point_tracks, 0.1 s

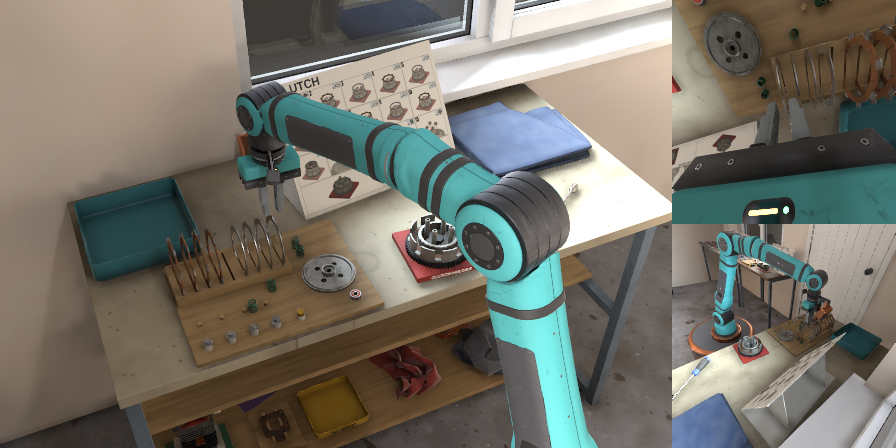R -125 -35 1511, 0 77 64, -92 25 -30, 16. Camera 1103, -2 -76 -65
0: (268.4, 155.6, 1.434)
1: (280.5, 203.2, 1.517)
2: (263.3, 207.7, 1.506)

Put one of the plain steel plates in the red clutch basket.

0: (268.4, 157.1, 1.436)
1: (280.5, 204.5, 1.518)
2: (263.4, 209.0, 1.508)
